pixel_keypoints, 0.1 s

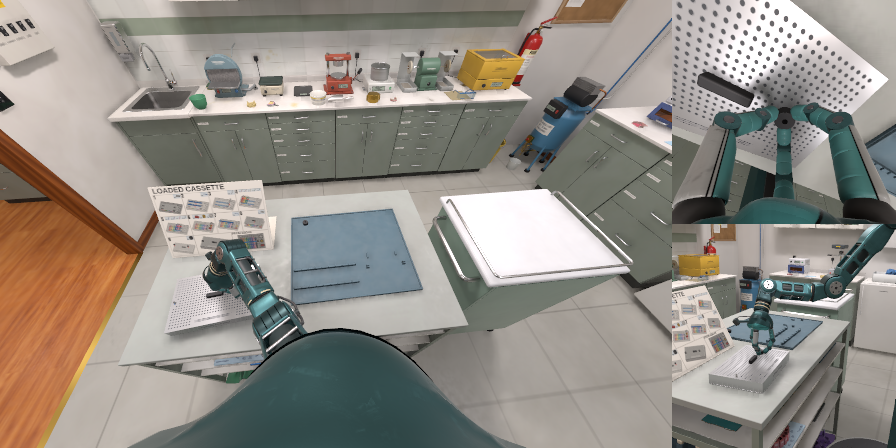R -364 235 803, 0 63 77, 98 -16 13, 18, tips 0 -16 152, 16 9 152, -15 9 152. Base. Camera 828, 0 -63 -78

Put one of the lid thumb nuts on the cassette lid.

R385573501392598500406594502t500497500i502501500m498501500
